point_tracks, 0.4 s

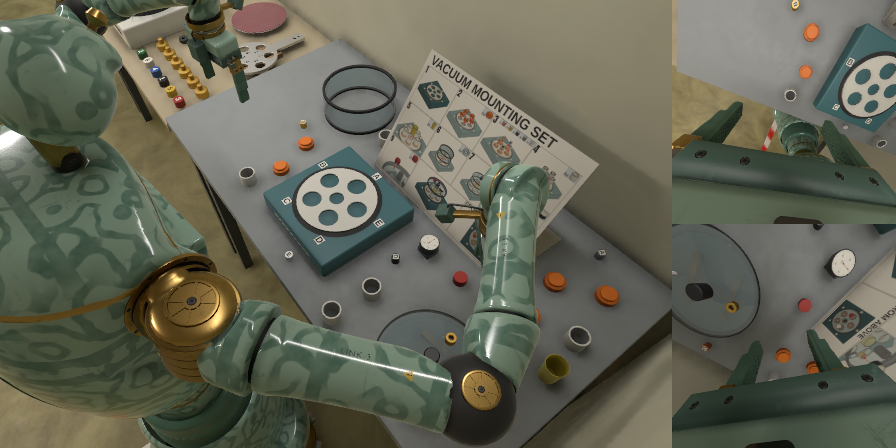R 259 77 791, 6 58 81, 6 -81 58, 62. L -230 -294 943, 6 58 81, 71 55 -45, 110. Base. Camera 842, -6 -58 -81
0: (498.4, 227.4, 0.694)
1: (485.7, 287.8, 0.767)
2: (479.6, 247.0, 0.815)
10: (208.1, 29.3, 0.845)
11: (244.0, 95.6, 0.914)
12: (206.9, 70.0, 0.972)
base: (0.000, 0.000, 0.000)

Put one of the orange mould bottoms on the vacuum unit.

0: (551.2, 263.0, 0.706)
1: (528.1, 318.8, 0.779)
2: (531.0, 278.5, 0.825)
10: (208.1, 29.3, 0.846)
11: (244.0, 95.6, 0.914)
12: (206.9, 70.0, 0.972)
